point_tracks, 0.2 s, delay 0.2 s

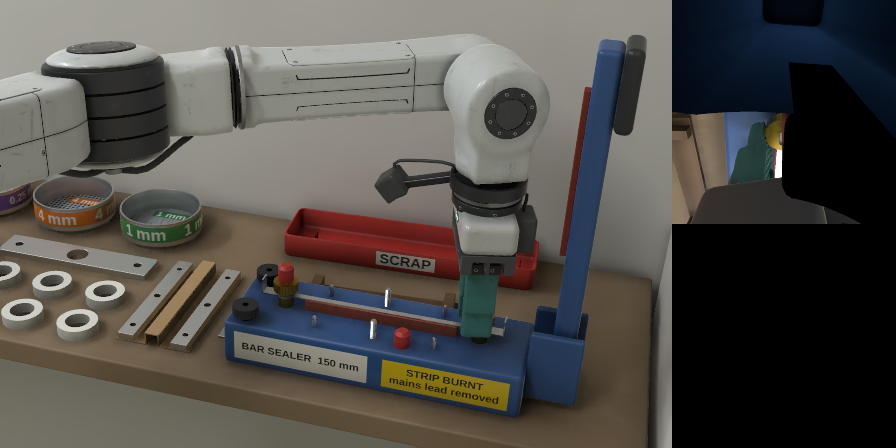R 135 88 977, -2 88 48, -2 48 -88, 23. Camera 618, 3 -88 -48
0: (485.1, 203.7, 0.919)
1: (471.8, 301.3, 0.996)
2: (476.1, 326.2, 0.958)

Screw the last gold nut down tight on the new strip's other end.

0: (487.1, 200.4, 0.926)
1: (490.7, 304.2, 0.993)
2: (460.7, 316.2, 0.973)
